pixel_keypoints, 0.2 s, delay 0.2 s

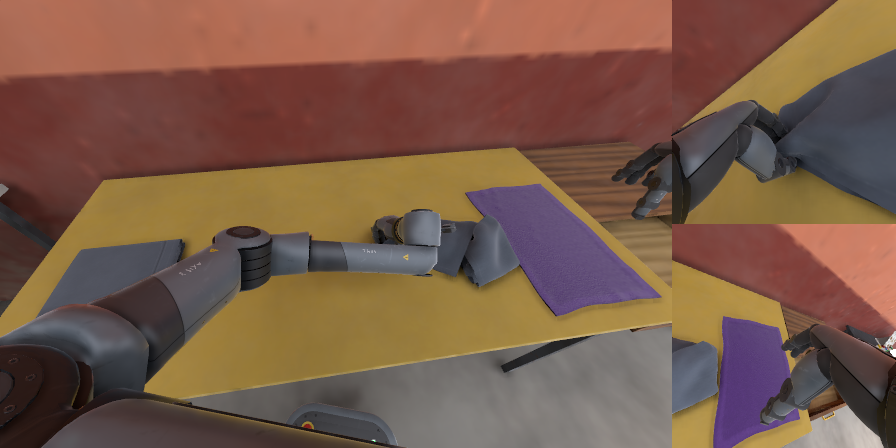R 559 -59 467, 1 66 75, 46 -67 59, 93, tips 16 -8 123, 29 101 125, 6 102 125, -18 102 121. L 158 57 730, 0 66 75, 34 71 -62, 25, tips 17 -27 123, 25 -67 124, 6 -70 124, -14 -67 121. Base. Head 9 49. Camera 793, 0 -66 -75

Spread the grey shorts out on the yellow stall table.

R859363502802482498787426505t500500500i500500500m500500500r500500500 L560487504554532513551525492t502476492i499515496m500509498r500504500 B500500500 E500500
